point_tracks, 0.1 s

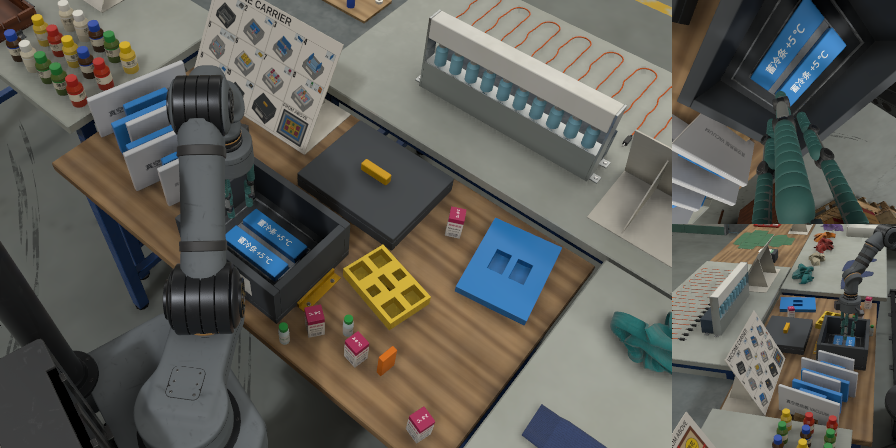R -218 -46 1518, -2 59 81, 66 62 -43, 40. Base. Camera 1345, 2 -59 -81
0: (229.5, 166.1, 1.420)
1: (227.3, 193.6, 1.531)
2: (243.5, 210.2, 1.505)
base: (0.000, 0.000, 0.000)

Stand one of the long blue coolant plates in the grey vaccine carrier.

0: (222.4, 152.2, 1.409)
1: (220.1, 182.2, 1.517)
2: (237.5, 196.2, 1.495)
